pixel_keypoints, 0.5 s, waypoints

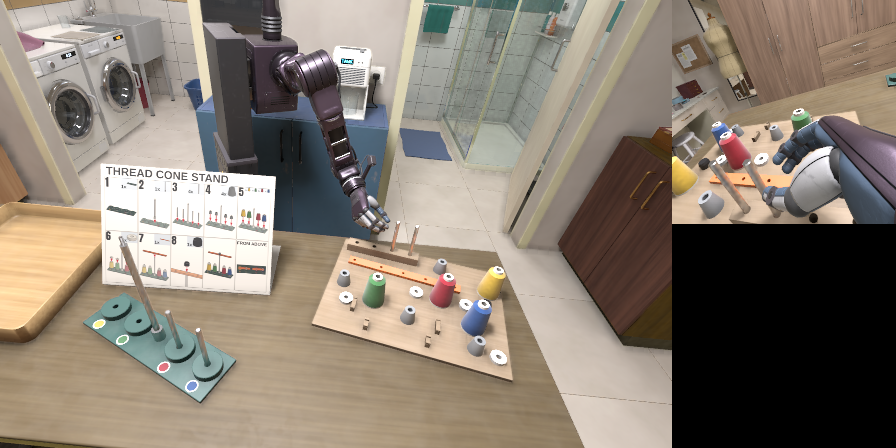R 128 -2 918, 76 64 12, -35 56 -75, 22, tips 13 22 104, 20 57 105, 5 56 105, -8 34 55, -18 33 50. Base. Camera 1516, 7 -79 -61

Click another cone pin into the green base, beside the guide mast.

R523466505558503504555516504t499499500i500500500m500500500r500500500l500500499 B500500500
